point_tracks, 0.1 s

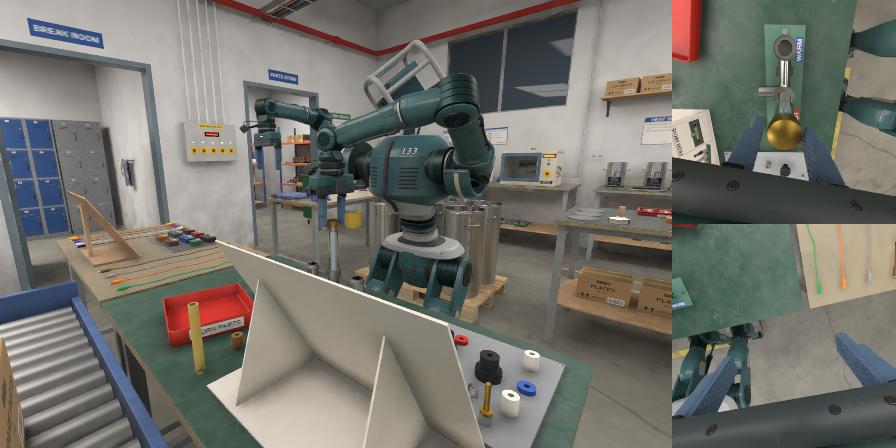R -250 -214 1199, 2 98 20, -72 -13 68, 110. L -9 -8 852, 1 98 21, 83 -13 54, 42. Base. Camera 395, -2 -98 -20
0: (265.8, 131.9, 1.174)
1: (278.2, 165.5, 1.154)
2: (258.1, 165.2, 1.243)
10: (330.7, 174.1, 0.827)
11: (341.1, 218.5, 0.869)
12: (321.4, 221.4, 0.836)
base: (0.000, 0.000, 0.000)

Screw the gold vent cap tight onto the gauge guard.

0: (265.9, 131.9, 1.174)
1: (278.2, 165.5, 1.154)
2: (258.1, 165.2, 1.243)
10: (330.8, 173.7, 0.827)
11: (338.4, 218.6, 0.864)
12: (324.7, 220.5, 0.841)
